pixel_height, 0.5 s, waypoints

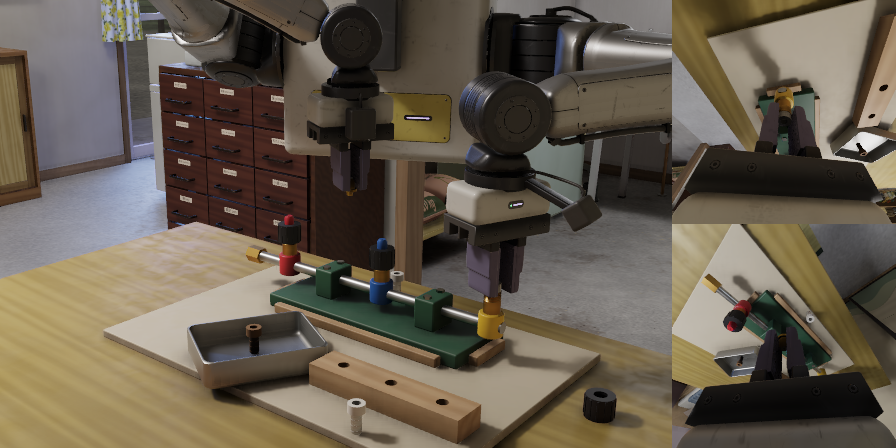R 17 261 1046, 0 100 0, 95 0 32, 10. L 163 317 842, 0 100 0, -88 0 -48, 16. Base. Camera 417, 0 29 96, 100 0 0

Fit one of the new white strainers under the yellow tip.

R349177156500500500499 L492278100500500500515 B500500500
